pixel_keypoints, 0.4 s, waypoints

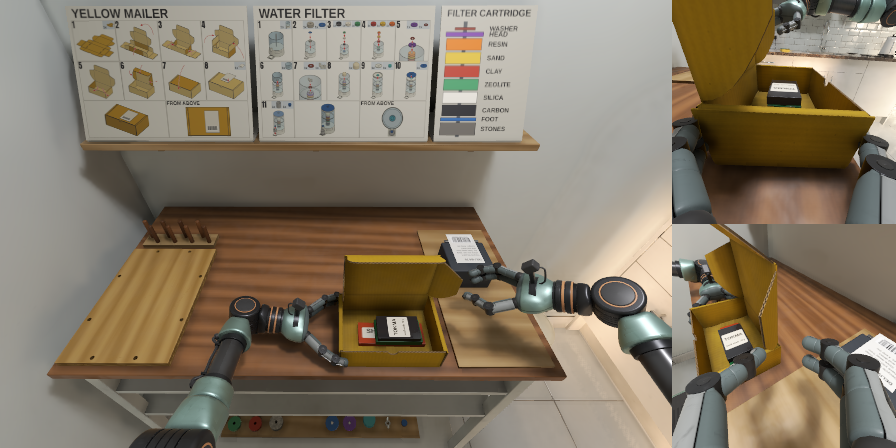R 308 140 668, -74 2 67, 51 -63 58, 39, tips 0 -29 145, 12 28 147, -12 28 147. L 18 249 717, 98 15 11, -2 66 -75, 126, tips 0 82 140, 12 -83 140, -12 -83 140. Base. Head 0 41. Camera 1563, 0 -75 -66

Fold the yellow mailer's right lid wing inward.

R681555593625591557624550573t500492500i500508500m500508500 L457645500507698500507614500t500475508i500521508m500520508 B500500500
